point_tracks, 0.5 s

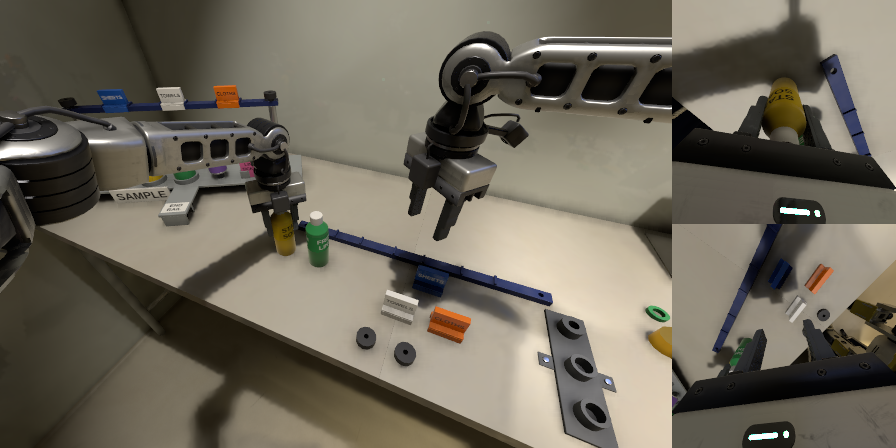R 144 -7 419, 0 74 67, 41 61 -67, 52. L -121 6 606, 0 74 67, 93 -25 28, 46. Base. Head 0 42. Camera 486, 0 -74 -67
0: (449.0, 147.4, 0.339)
1: (412.7, 205.5, 0.444)
2: (442.6, 233.3, 0.395)
10: (273.6, 181.0, 0.526)
11: (295.6, 222.3, 0.615)
12: (267.0, 229.5, 0.597)
base: (0.000, 0.000, 0.000)
head: (-0.001, 0.733)

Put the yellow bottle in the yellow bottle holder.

0: (421.9, 146.8, 0.355)
1: (390.7, 200.4, 0.465)
2: (422.6, 232.9, 0.405)
10: (261.7, 175.9, 0.503)
11: (285.5, 219.8, 0.592)
12: (257.1, 226.8, 0.575)
